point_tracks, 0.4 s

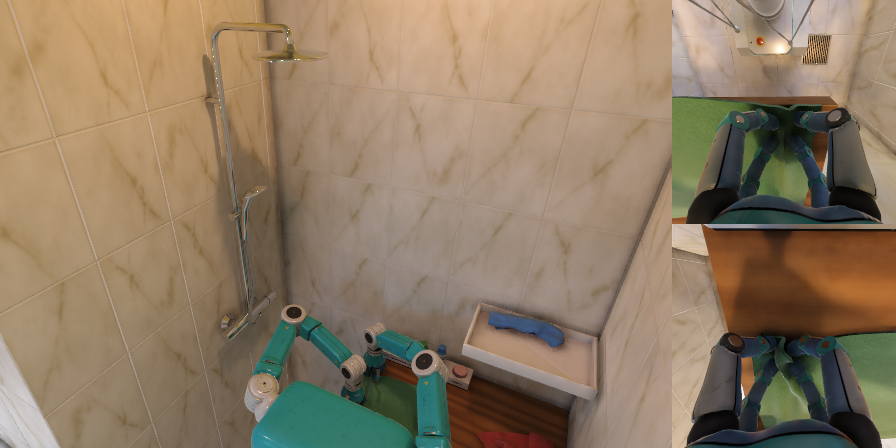R 150 599 1680, 0 87 49, 29 47 -83, 22, tips 0 -20 120, 14 0 118, 0 15 118, -15 0 118. L 61 677 1538, 1 87 49, -96 14 -24, 26, tips 0 22 120, 17 0 118, 0 -17 119, -15 0 118. Base. Camera 1357, 0 -87 -49
0: (373.8, 351.1, 1.621)
1: (370.5, 368.7, 1.698)
2: (374.4, 376.8, 1.663)
3: (0.000, -0.020, 0.120)
4: (0.014, 0.000, 0.118)
5: (0.000, 0.015, 0.118)
6: (-0.015, 0.000, 0.118)
10: (351.9, 385.4, 1.480)
11: (345.6, 409.3, 1.533)
12: (357.4, 406.2, 1.544)
13: (0.000, 0.022, 0.120)
14: (0.017, 0.000, 0.118)
15: (0.000, -0.017, 0.119)
16: (-0.015, 0.000, 0.118)
base: (0.000, 0.000, 0.000)

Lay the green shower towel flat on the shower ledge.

0: (373.8, 350.7, 1.621)
1: (370.2, 367.6, 1.701)
2: (374.8, 377.2, 1.658)
3: (0.000, -0.024, 0.123)
4: (0.020, 0.000, 0.122)
5: (0.000, 0.021, 0.122)
6: (-0.021, 0.000, 0.122)
10: (352.0, 385.0, 1.479)
11: (344.6, 409.2, 1.532)
12: (358.5, 405.6, 1.544)
13: (0.000, 0.025, 0.123)
14: (0.023, 0.000, 0.122)
15: (0.000, -0.023, 0.122)
16: (-0.021, 0.000, 0.122)
